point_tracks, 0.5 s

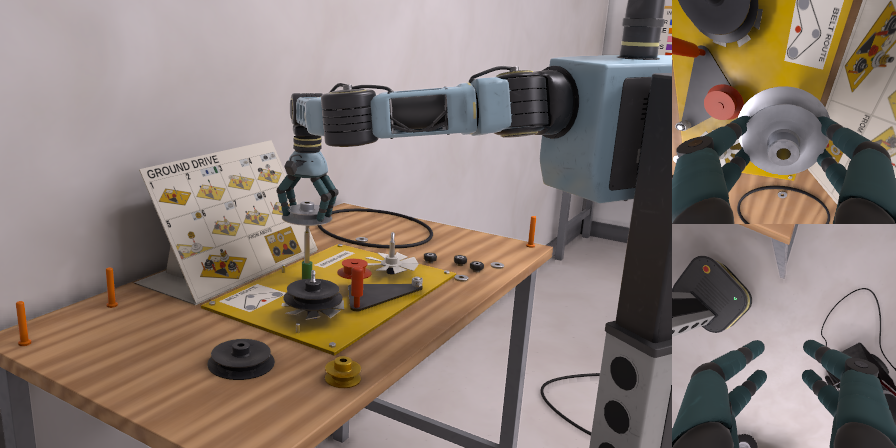R 735 -77 1762, -2 95 30, 27 -28 92, 39, tips 19 -28 131, 19 28 131, -19 28 131, -19 -28 131. L -63 -29 1545, -2 95 31, -91 -14 38, 64, tips 19 40 130, 19 -41 131, -19 -41 131, -19 40 131. Base. Camera 608, 2 -95 -30
0: (639.0, 144.0, 1.726)
1: (633.2, 194.8, 1.735)
2: (630.6, 189.0, 1.789)
3: (0.019, -0.028, 0.131)
4: (0.019, 0.028, 0.131)
5: (-0.019, 0.028, 0.131)
6: (-0.019, -0.028, 0.131)
10: (306.4, 155.5, 1.509)
11: (288.7, 207.1, 1.561)
12: (323.6, 212.3, 1.529)
13: (0.019, 0.040, 0.130)
14: (0.019, -0.041, 0.131)
15: (-0.019, -0.041, 0.131)
16: (-0.019, 0.040, 0.131)
base: (0.000, 0.000, 0.000)

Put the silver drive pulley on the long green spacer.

0: (639.1, 144.0, 1.726)
1: (633.3, 194.8, 1.734)
2: (630.7, 189.0, 1.789)
10: (306.2, 179.8, 1.525)
11: (291.6, 230.6, 1.575)
12: (320.0, 235.2, 1.549)
13: (0.018, 0.018, 0.127)
14: (0.021, -0.004, 0.122)
15: (-0.017, -0.003, 0.122)
16: (-0.017, 0.003, 0.122)
